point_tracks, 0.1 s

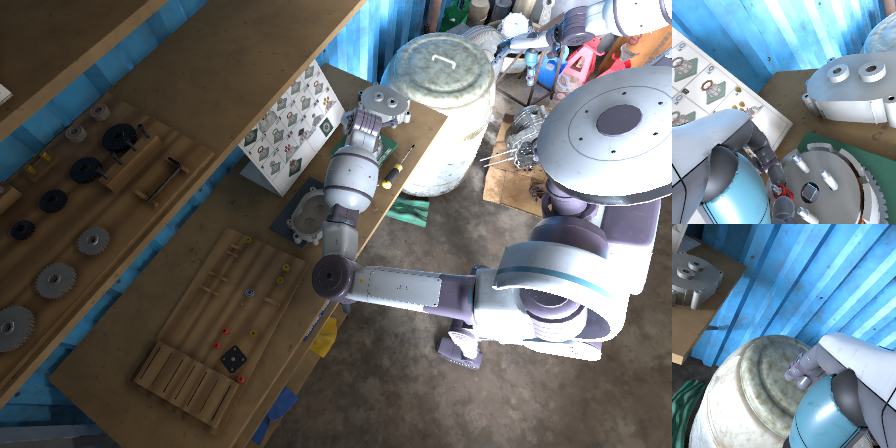R 613 -531 1369, 6 43 90, -68 -64 35, 119, tips 21 -14 152, 30 130 154, 6 130 155. L 64 -289 1379, 5 43 90, 39 82 -41, 6, tips 25 -38 133, 27 -74 135, 9 -55 78. Base. Camera 1185, -5 -43 -90
0: (525.3, 39.9, 1.261)
1: (529.5, 79.7, 1.344)
2: (495.7, 59.4, 1.393)
3: (0.021, -0.014, 0.152)
4: (0.030, 0.130, 0.154)
5: (0.006, 0.130, 0.155)
10: (353.4, 117.0, 1.271)
11: (355.0, 142.8, 1.374)
12: (352.0, 137.4, 1.385)
13: (0.025, -0.038, 0.133)
14: (0.027, -0.074, 0.135)
15: (0.009, -0.055, 0.078)
base: (0.000, 0.000, 0.000)

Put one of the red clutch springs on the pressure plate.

0: (525.3, 39.9, 1.260)
1: (529.5, 79.7, 1.344)
2: (495.7, 59.4, 1.393)
10: (353.4, 117.0, 1.271)
11: (355.3, 143.3, 1.373)
12: (351.7, 136.8, 1.385)
13: (0.025, -0.035, 0.133)
14: (0.027, -0.077, 0.135)
15: (0.009, -0.055, 0.080)
